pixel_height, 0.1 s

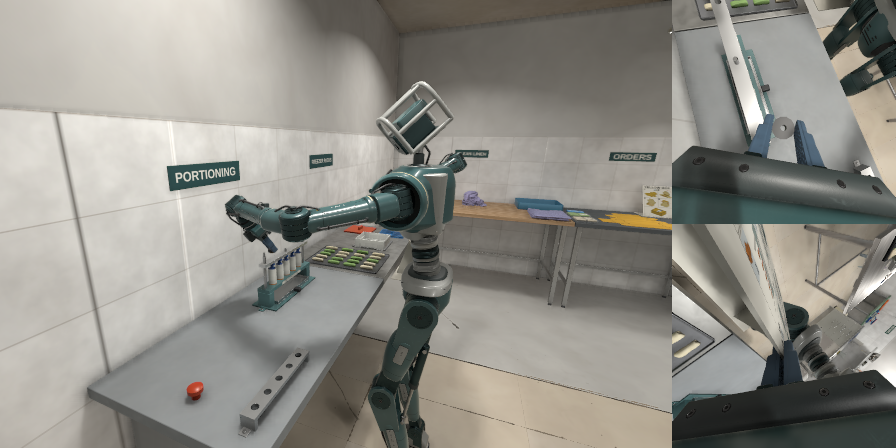R 384 386 1553, 12 68 -72, 80 -50 -34, 2. L -238 385 1126, 47 82 33, 60 -1 -80, 29. Base. Camera 638, 0 25 97, 100 -1 0

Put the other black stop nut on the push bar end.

R411220253500500500498 L265246253500500500495
